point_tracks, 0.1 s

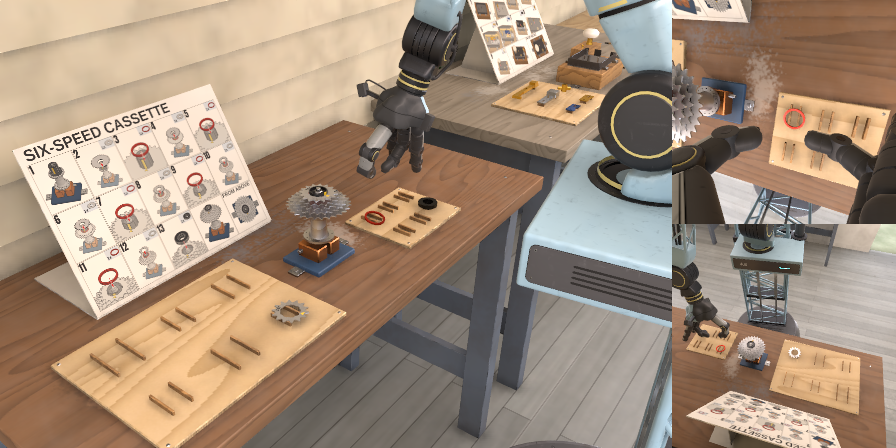R 81 -102 1355, -33 85 42, 51 -21 83, 46, tips 0 -36 159, 30 123 158, 0 33 160, -30 121 161. Camera 693, 0 -87 -50
0: (398.2, 116.1, 1.305)
1: (368.2, 174.0, 1.327)
2: (383.7, 169.1, 1.383)
3: (0.000, -0.036, 0.159)
4: (0.030, 0.123, 0.158)
5: (0.000, 0.033, 0.160)
6: (-0.030, 0.121, 0.161)

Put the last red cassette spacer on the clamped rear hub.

0: (394.3, 126.1, 1.313)
1: (367.3, 184.8, 1.337)
2: (383.6, 178.1, 1.393)
3: (0.000, -0.037, 0.158)
4: (0.030, 0.125, 0.157)
5: (0.000, 0.035, 0.160)
6: (-0.030, 0.126, 0.156)
